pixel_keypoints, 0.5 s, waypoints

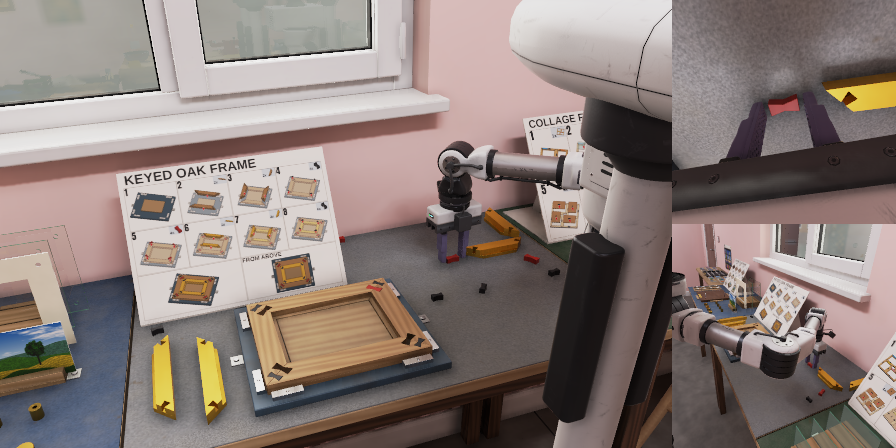R 261 67 1192, 5 90 44, 93 -20 30, 40. Base. Camera 613, -5 -90 -44

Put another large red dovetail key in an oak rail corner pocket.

R618470500611544505619541495 B499500500
